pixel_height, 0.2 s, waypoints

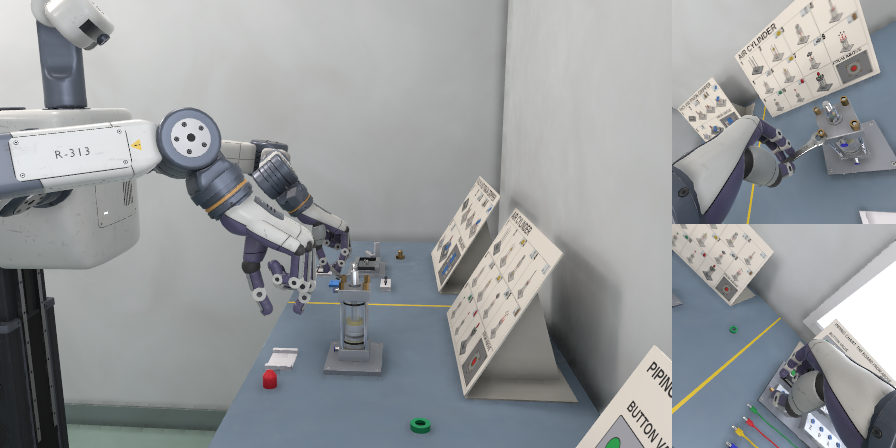R -67 244 706, 0 100 0, 100 0 9, 12, tips 15 28 124, 16 66 126, 7 44 74, -10 40 66, -22 39 60. L -11 345 1236, 4 100 1, -97 4 -24, 6, tips 14 -34 125, 24 -56 126, 5 -55 125, -10 -43 56, -22 -42 51. Base. Camera 517, 0 20 98, 100 1 0

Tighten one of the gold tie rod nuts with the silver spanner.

R282302273500500500499t500500500i500500500m500499500r500500500l500500500 L331265172500497500494t500484495i499505498m500509496r500500500l501501501 B500500500
